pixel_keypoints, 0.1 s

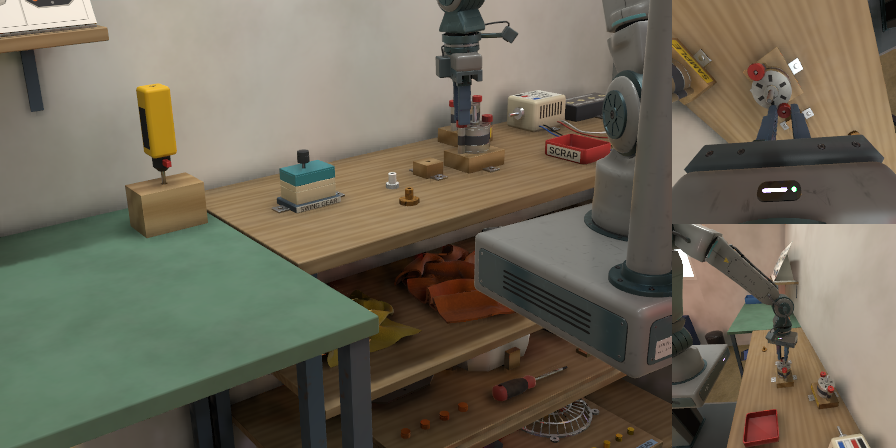R 234 -199 1499, 6 94 35, 11 34 -93, 19. Camera 1252, -4 -93 -35

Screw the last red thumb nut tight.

R624242501626338494623341506
